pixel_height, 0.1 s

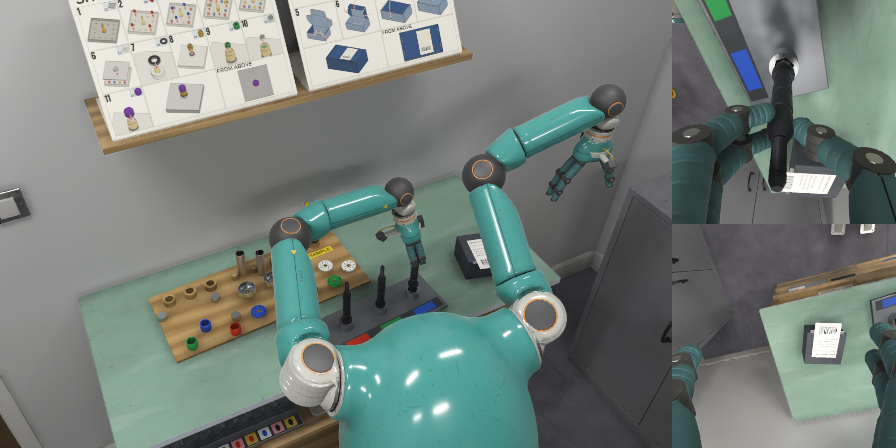R 568 970 1203, 0 100 0, -97 0 -26, 126, tips 0 -75 146, 12 74 147, -12 74 147. L 197 1217 1225, 24 97 4, -21 1 98, 11, tips 0 14 145, 12 -15 146, -12 -14 146. Base. Camera 1376, -1 67 74, 100 1 0

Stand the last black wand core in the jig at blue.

R580187405 L414256157500504500489t500486494i500511496m500511496 B500500500
